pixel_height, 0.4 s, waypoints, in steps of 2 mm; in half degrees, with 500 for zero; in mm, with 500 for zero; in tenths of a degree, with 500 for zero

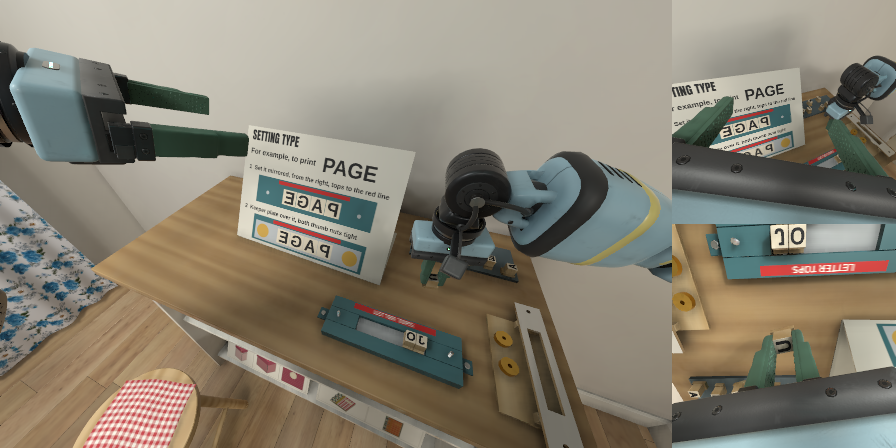R 185 359 256, 3 100 1, -98 2 17, 19. L -133 76 257, 73 31 61, 61 11 -78, 110. Base. Camera 1272, 0 66 75, 100 0 0

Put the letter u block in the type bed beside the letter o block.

R420293457498427499496 L213120598 B500500500
